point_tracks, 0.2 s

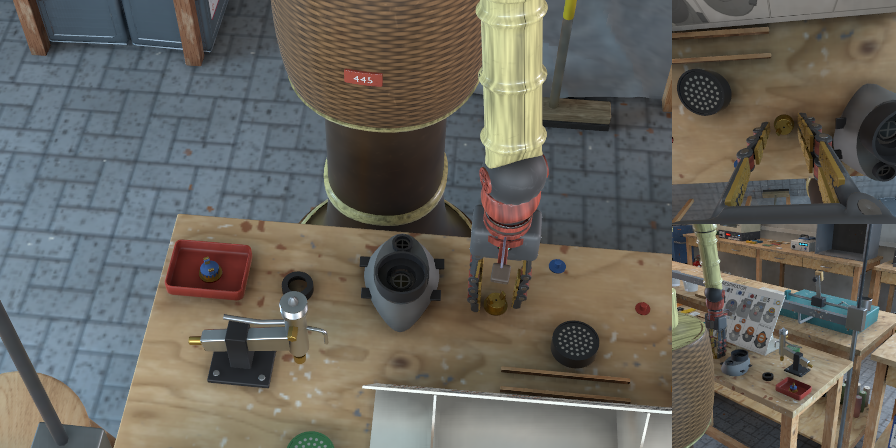R 236 103 1641, 4 61 80, -99 -9 12, 45. Camera 1405, -4 -61 -79
0: (502.8, 244.7, 1.545)
1: (518.6, 295.3, 1.637)
2: (473.8, 290.8, 1.645)

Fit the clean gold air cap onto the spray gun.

0: (501.8, 246.5, 1.551)
1: (515.9, 296.8, 1.642)
2: (475.0, 292.8, 1.649)
